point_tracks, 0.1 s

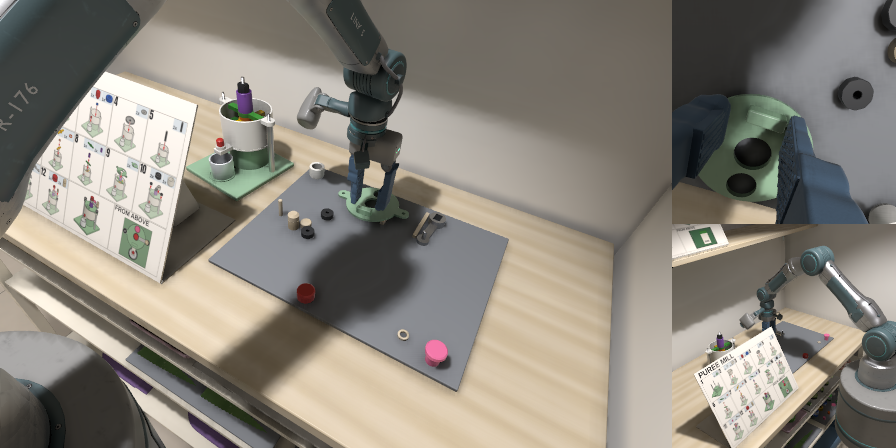R 46 -56 784, -6 73 68, -90 -34 29, 39. Base. Camera 546, 6 -73 -68
0: (364.9, 142.1, 0.703)
1: (371.8, 199.6, 0.776)
2: (344.8, 190.2, 0.793)
base: (0.000, 0.000, 0.000)

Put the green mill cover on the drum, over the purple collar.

0: (364.6, 141.8, 0.702)
1: (371.6, 199.4, 0.776)
2: (344.6, 190.0, 0.792)
